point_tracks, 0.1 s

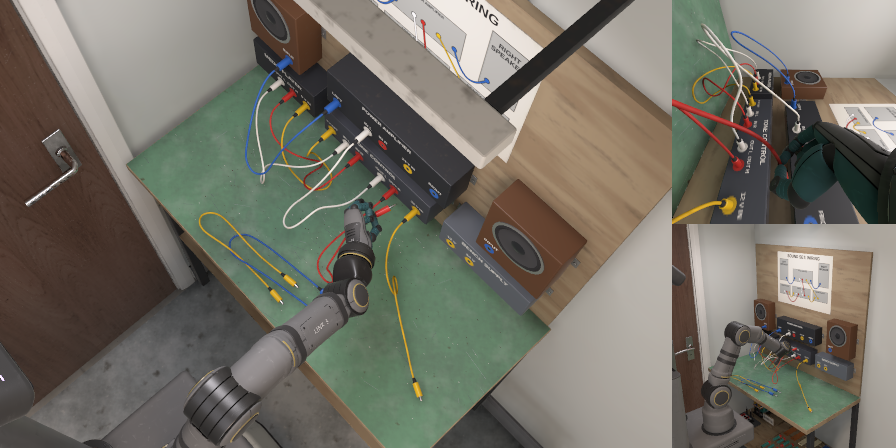R 73 -18 1515, 56 -26 79, -37 -93 -4, 0, tips 13 31 91, 16 45 93, 5 37 53. Base. Camera 1593, 0 -39 -92
0: (338.2, 230.6, 1.421)
1: (376.1, 218.5, 1.515)
2: (372.1, 208.5, 1.515)
3: (0.013, 0.031, 0.091)
4: (0.016, 0.045, 0.093)
5: (0.005, 0.037, 0.053)
base: (0.000, 0.000, 0.000)

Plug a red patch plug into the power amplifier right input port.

0: (337.3, 213.4, 1.407)
1: (367.5, 200.0, 1.510)
2: (362.1, 190.7, 1.509)
3: (0.017, 0.048, 0.080)
4: (0.020, 0.028, 0.080)
